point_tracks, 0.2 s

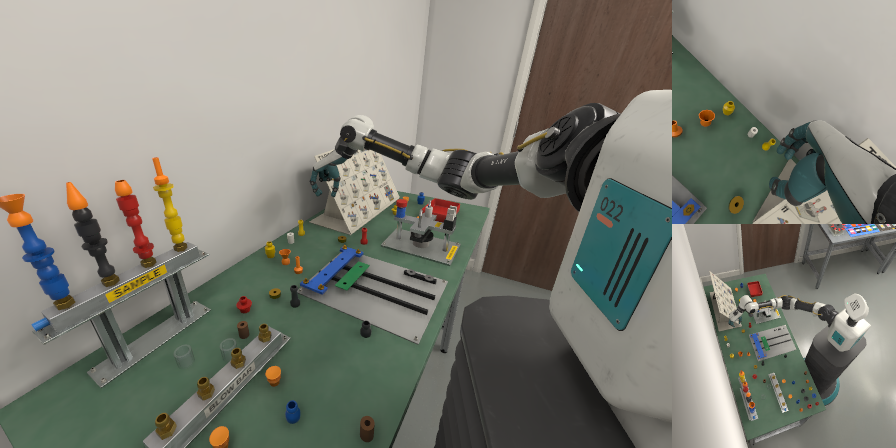R -32 -102 965, 2 90 43, -94 -13 33, 34, tips 15 22 124, 24 71 125, 6 71 126, -10 40 66, -21 39 59. Base. Camera 510, -1 -90 -44
0: (323.6, 153.6, 0.913)
1: (332.9, 192.0, 0.956)
2: (317.3, 190.3, 0.974)
3: (0.015, 0.022, 0.124)
4: (0.024, 0.071, 0.125)
5: (0.006, 0.071, 0.126)
6: (-0.010, 0.040, 0.066)
7: (-0.021, 0.039, 0.059)
base: (0.000, 0.000, 0.000)

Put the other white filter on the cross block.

0: (323.4, 153.4, 0.912)
1: (332.8, 191.8, 0.955)
2: (317.1, 190.1, 0.972)
4: (0.024, 0.072, 0.125)
5: (0.006, 0.072, 0.126)
7: (-0.021, 0.040, 0.059)
base: (0.027, -0.002, 0.014)
